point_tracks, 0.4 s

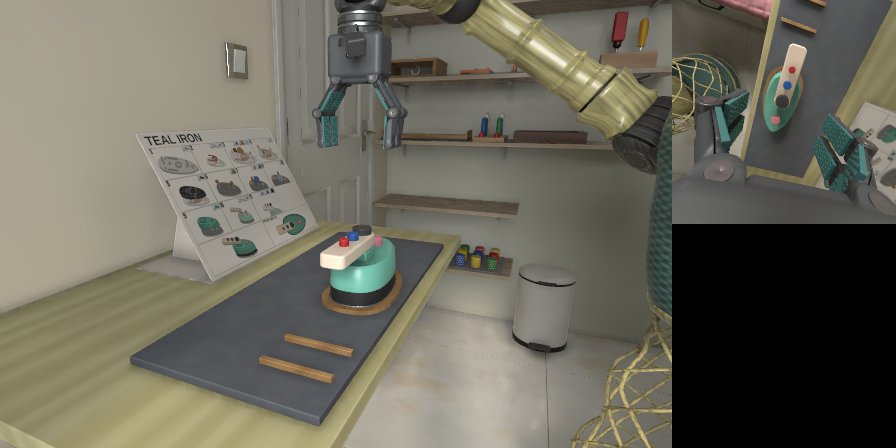R 35 -124 633, 1 97 25, -91 -10 40, 90. Camera 306, 0 -97 -25
0: (358.8, 54.6, 0.603)
1: (393.7, 140.8, 0.610)
2: (325.2, 139.5, 0.655)

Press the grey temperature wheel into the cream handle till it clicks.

0: (358.3, 51.7, 0.601)
1: (393.4, 138.2, 0.609)
2: (324.7, 137.1, 0.653)
